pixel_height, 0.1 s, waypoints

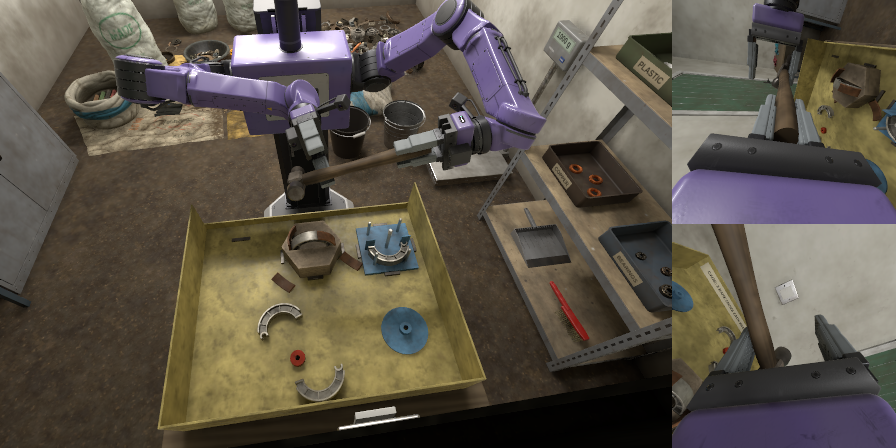R -26 436 428, 27 -4 -96, -21 -98 -2, 82. L 127 430 451, -97 22 -11, 22 97 1, 25. Base. Camera 756, 0 83 56, 100 0 0

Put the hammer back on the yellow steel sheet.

R311163317498489500499 L402152330418518491490 B500500500
